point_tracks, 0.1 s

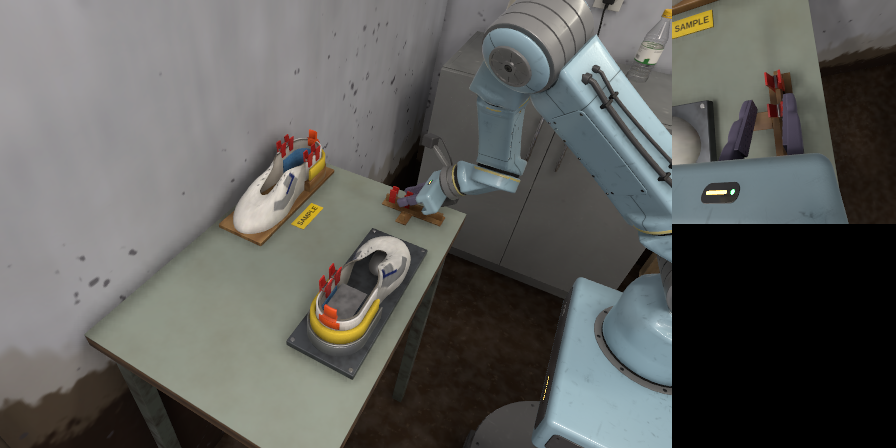R 158 -67 978, -72 16 67, 48 -57 66, 32. Camera 638, 5 -74 -67
0: (461.0, 178.5, 0.897)
1: (404.9, 197.9, 0.961)
2: (414.1, 185.1, 0.995)

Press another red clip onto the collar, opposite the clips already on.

0: (461.1, 178.4, 0.897)
1: (407.8, 193.8, 0.971)
2: (411.4, 188.8, 0.984)
